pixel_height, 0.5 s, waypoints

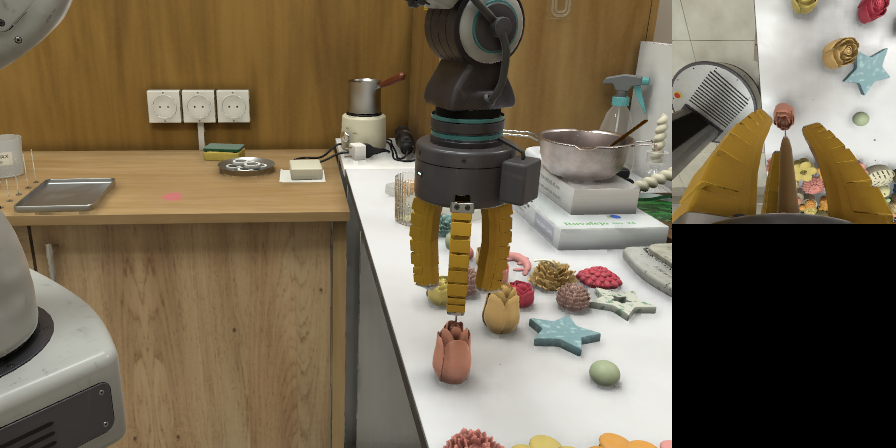R 117 264 560, 1 100 0, 95 -1 32, 45. Camera 360, 0 33 94, 100 -1 0

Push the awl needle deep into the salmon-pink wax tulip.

R453297088500500501499
